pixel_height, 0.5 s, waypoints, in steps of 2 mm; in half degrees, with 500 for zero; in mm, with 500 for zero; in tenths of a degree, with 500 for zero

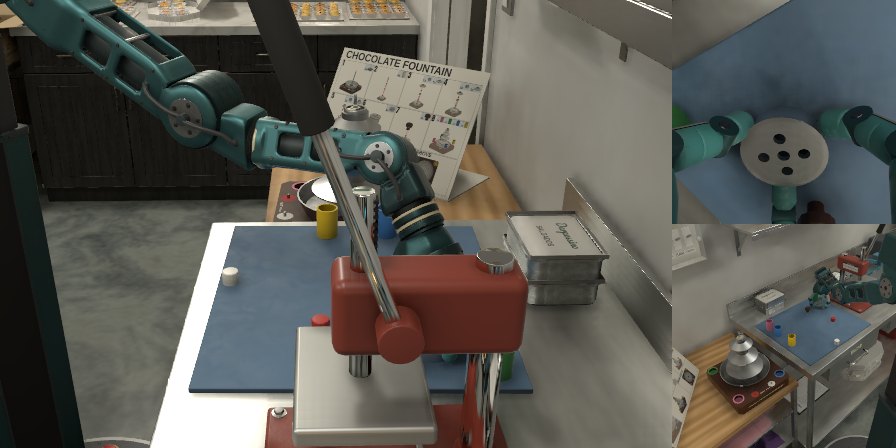R 125 552 815, 10 99 1, -54 5 84, 51, tips 0 -32 153, 30 17 152, -30 17 152. Base. Camera 1458, 0 43 90, 100 0 0

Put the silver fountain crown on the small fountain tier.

R431338454500500500480t500510497i490494497m511494497
